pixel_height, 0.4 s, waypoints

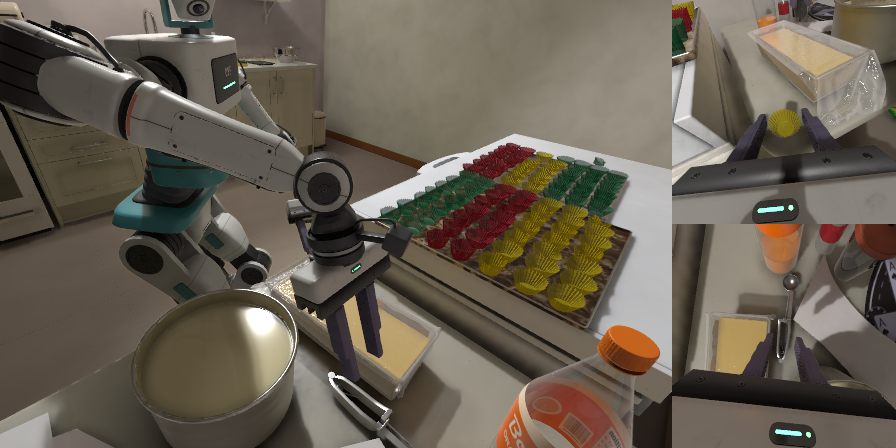R 55 400 300, 24 96 -17, -69 5 -72, 40. L 2 497 656, 33 55 -77, -92 0 -39, 65. Camera 522, 2 52 85, 100 -5 0

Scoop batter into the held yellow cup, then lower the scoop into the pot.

R358376082502499500500 L327259022500500500494
